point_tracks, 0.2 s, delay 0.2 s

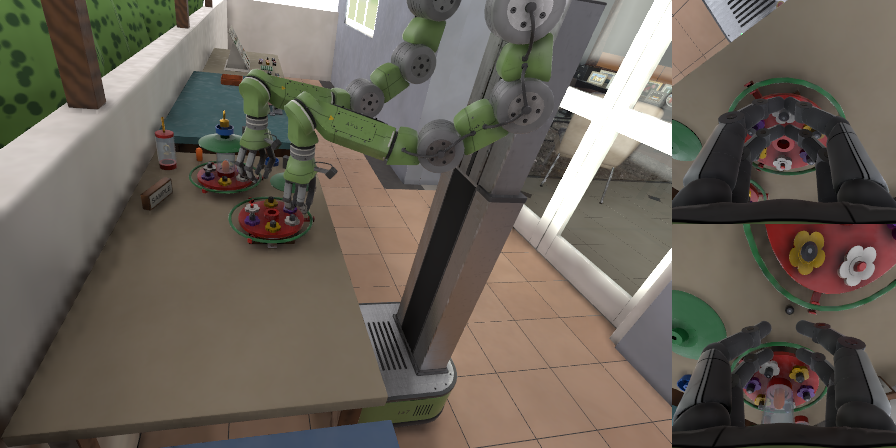R -240 -149 1102, -13 83 55, -58 38 -72, 27, tips 18 -21 147, 18 21 147, -18 22 146, -18 -22 147. L -97 -47 973, -11 80 59, -33 53 -78, 0, tips 18 6 146, 18 -7 146, -18 -6 145, -18 7 146. Base. Camera 611, 13 -83 -54
0: (255.7, 135.3, 1.037)
1: (260.8, 171.4, 1.119)
2: (249.4, 175.8, 1.086)
3: (0.018, -0.021, 0.147)
4: (0.018, 0.021, 0.147)
5: (-0.018, 0.022, 0.146)
6: (-0.018, -0.022, 0.147)
10: (300.7, 165.1, 0.902)
11: (296.8, 207.2, 0.965)
12: (299.8, 203.5, 0.981)
13: (0.018, 0.006, 0.146)
14: (0.018, -0.007, 0.146)
15: (-0.018, -0.006, 0.145)
16: (-0.018, 0.007, 0.146)
base: (0.000, 0.000, 0.000)

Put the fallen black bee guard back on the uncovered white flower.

0: (254.1, 142.4, 1.048)
1: (260.6, 178.5, 1.127)
2: (246.6, 181.3, 1.100)
6: (-0.018, -0.021, 0.147)
10: (300.7, 165.1, 0.902)
11: (296.7, 207.2, 0.965)
12: (299.8, 203.5, 0.981)
13: (0.018, 0.004, 0.145)
14: (0.018, -0.004, 0.144)
15: (-0.018, -0.003, 0.145)
16: (-0.018, 0.003, 0.145)
base: (0.000, 0.000, -0.001)
